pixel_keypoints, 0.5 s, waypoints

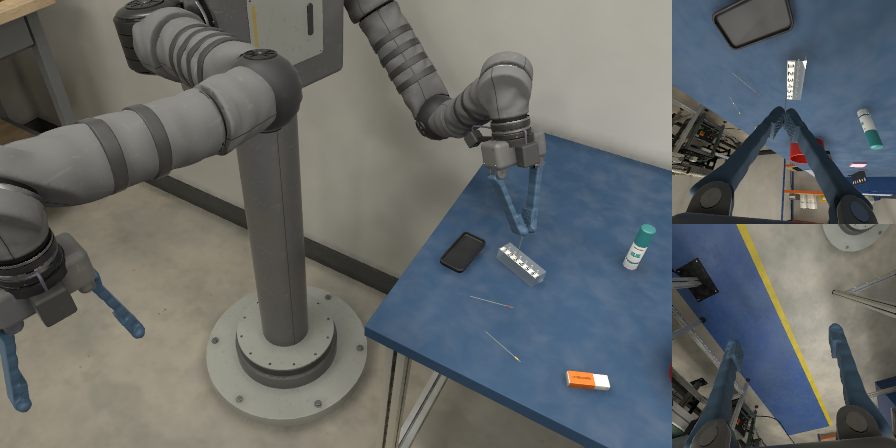R -299 157 657, 0 74 68, 72 -47 51, 124. L 328 5 987, 22 93 28, 91 -30 29, 0. Camera 784, 0 -73 -68

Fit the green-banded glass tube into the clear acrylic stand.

R208600500 L690409505701505504694508505
